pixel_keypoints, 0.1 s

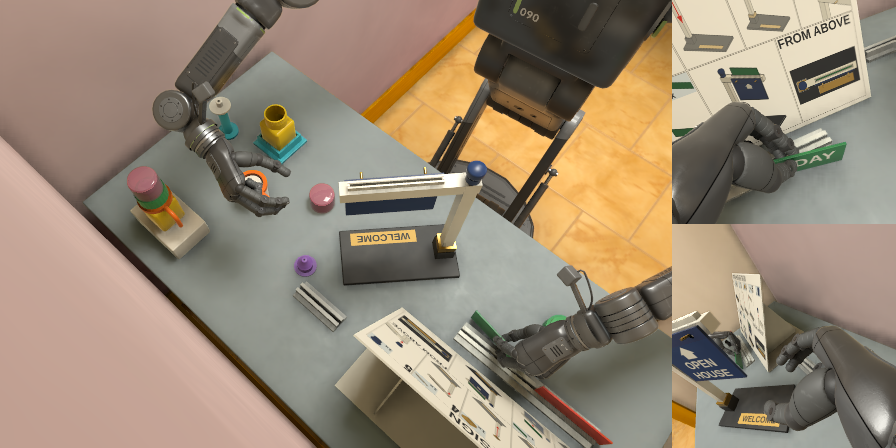R -96 -66 904, 91 21 37, -4 91 -42, 45, tips 15 17 125, 23 77 125, 6 76 125, -10 41 66, -22 39 60. L 314 221 951, -30 12 95, 72 -63 30, 0, tips 15 -38 124, 24 -51 126, 6 -53 125, -9 -40 62, -21 -39 56. Base. Camera 1826, 0 -43 -90

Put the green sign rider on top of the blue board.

R379419500t500500500i500500500m500500500r500500500l500500500 L711683492t502487495i498509496m500506497r500500497l500499499 B500500500
